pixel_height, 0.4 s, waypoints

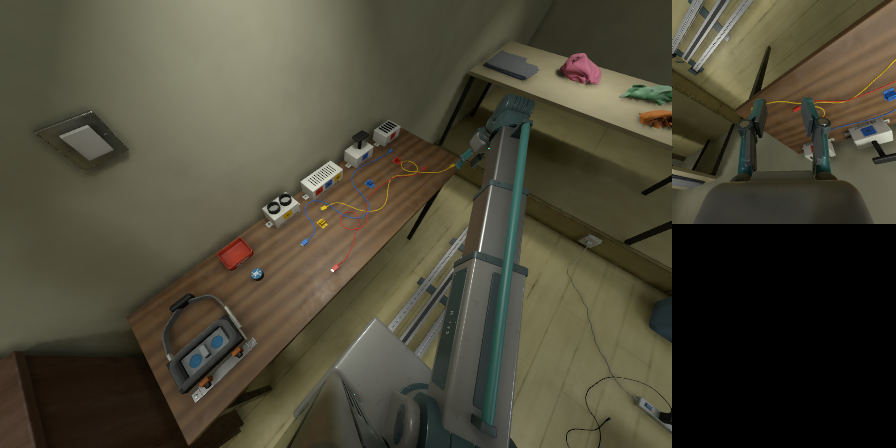R 481 585 623, -2 99 14, -98 0 -18, 45. Base. Camera 768, 0 85 53, 100 0 0

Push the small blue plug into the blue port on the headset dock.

R421158151507458503489
